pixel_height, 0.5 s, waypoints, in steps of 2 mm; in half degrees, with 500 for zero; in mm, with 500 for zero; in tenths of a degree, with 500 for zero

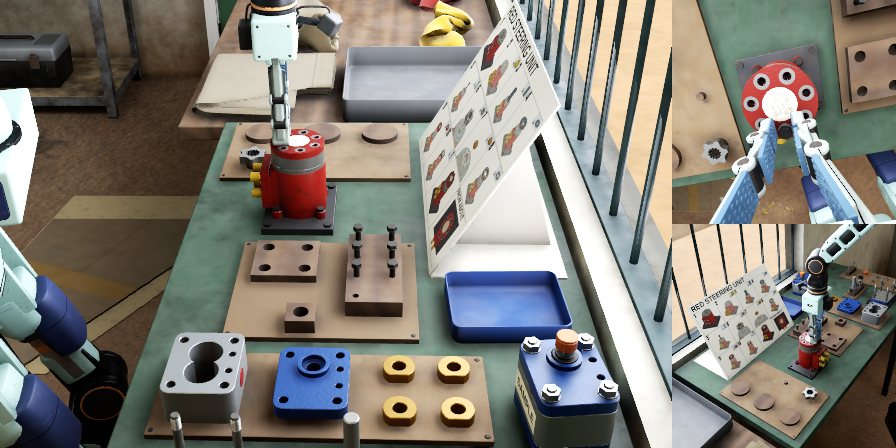R -94 558 1158, 0 100 0, 1 0 -100, 19. Base. Camera 1527, -1 53 85, 100 2 0

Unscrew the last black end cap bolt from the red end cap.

R279127485500561500489 B500500500
